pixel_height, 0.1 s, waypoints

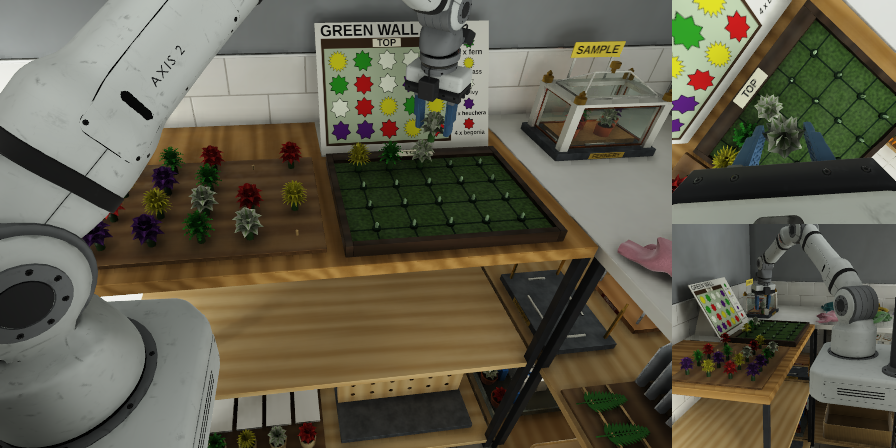R 200 359 773, 11 98 14, 79 0 -62, 51. Base. Camera 499, 1 62 78, 100 -2 0

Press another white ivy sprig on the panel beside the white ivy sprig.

R453121130501500500489
